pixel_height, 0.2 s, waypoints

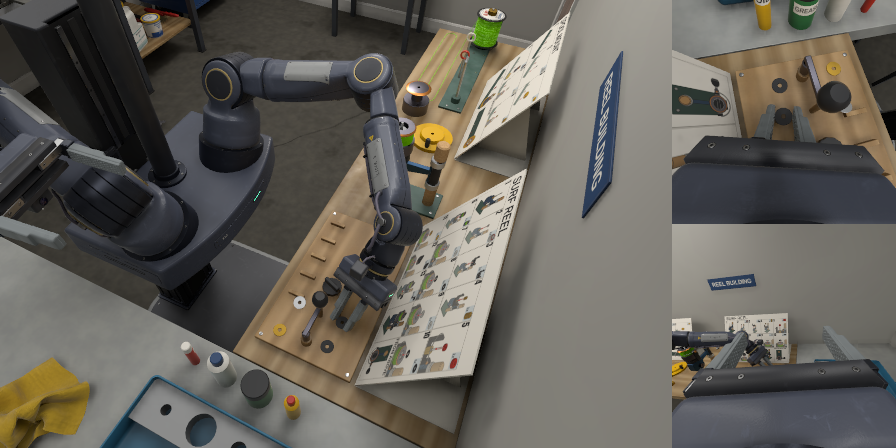R -297 389 335, 95 7 -29, -29 2 -96, 110. L 27 775 362, -43 78 -46, -73 0 68, 25. Base. Camera 802, 1 79 61, 100 -2 0

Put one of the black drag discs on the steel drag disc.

R084199413500500500500 L347302053500486500496 B500500500
